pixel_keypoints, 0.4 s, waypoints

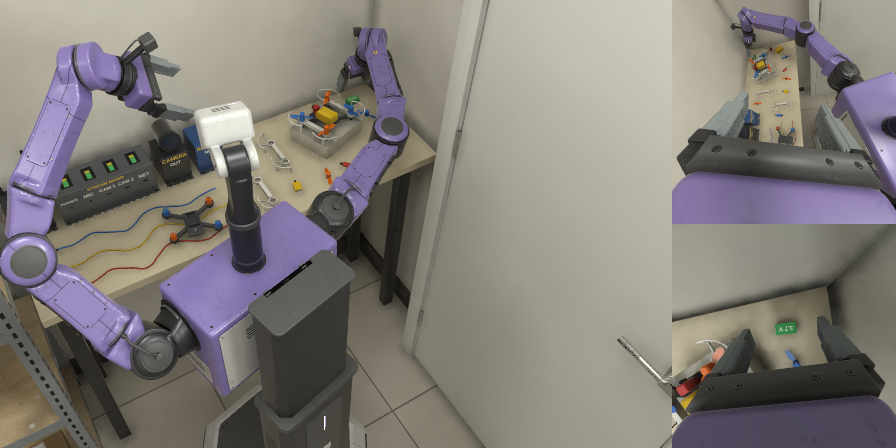R 57 -438 2023, -22 32 92, 87 -36 33, 88. L -307 -257 1289, 58 4 81, 34 89 -29, 94. Base. Camera 1318, 2 -66 -75

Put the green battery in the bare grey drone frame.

R527261508505298510527286505 L292283500 B500500500
